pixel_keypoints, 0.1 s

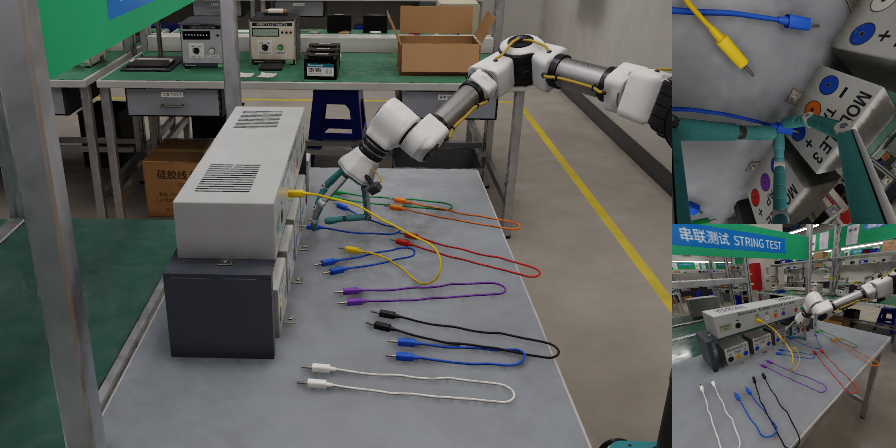R -48 3 1611, -58 74 35, -81 -55 -19, 11, tips 0 -16 168, 10 -3 195, -9 -3 195. Base. Camera 1460, 0 -92 -40

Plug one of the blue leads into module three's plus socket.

R505437500481506501465492499t500500500i475496489m525497489 B500500500
